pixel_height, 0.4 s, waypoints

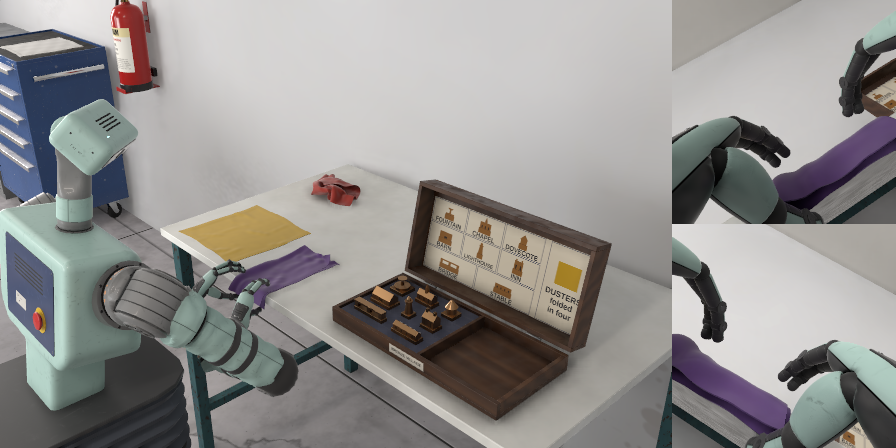R -209 956 1587, 45 28 85, 23 -95 19, 58, tips 12 4 104, 18 74 105, 3 74 105. L -272 957 1659, 90 28 33, -23 95 -19, 57, tips 13 -4 105, 18 -74 106, 3 -74 105. Base. Camera 953, -1 43 90, 100 3 0

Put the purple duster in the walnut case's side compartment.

R263293001500500500501t500500500i500500500 L241279000500500500501t500500500i500501500m500501500 B500500500
